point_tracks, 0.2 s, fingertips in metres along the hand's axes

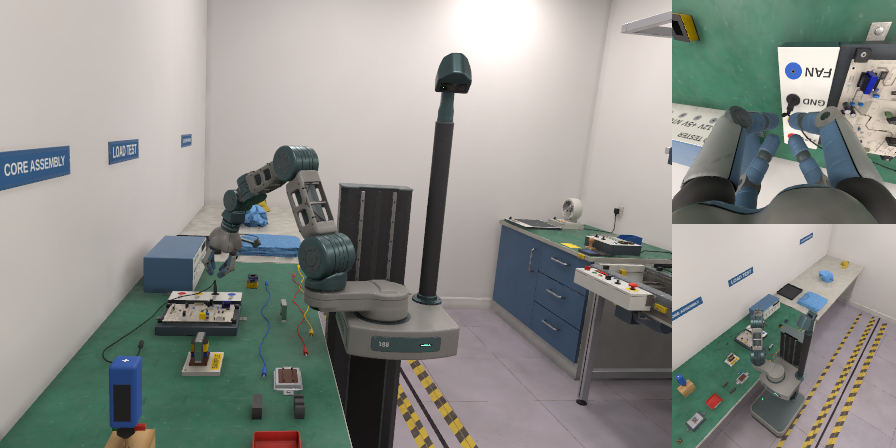R -393 150 1641, -35 85 39, -62 10 -78, 24, tips 0 -22 157, 21 0 158, 0 22 157, -21 0 158. Base. Camera 607, 6 -98 -18
0: (225.5, 237.8, 1.594)
1: (221.2, 267.3, 1.658)
2: (210.4, 269.6, 1.623)
3 thumb: (0.000, -0.022, 0.157)
4 index: (0.021, 0.000, 0.158)
5 middle: (0.000, 0.022, 0.157)
6 ring: (-0.021, 0.000, 0.158)
base: (0.000, 0.000, 0.000)

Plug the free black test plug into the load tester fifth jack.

0: (220.8, 234.5, 1.566)
1: (217.2, 266.1, 1.623)
2: (204.7, 266.4, 1.595)
3 thumb: (0.000, -0.021, 0.157)
5 middle: (0.000, 0.021, 0.158)
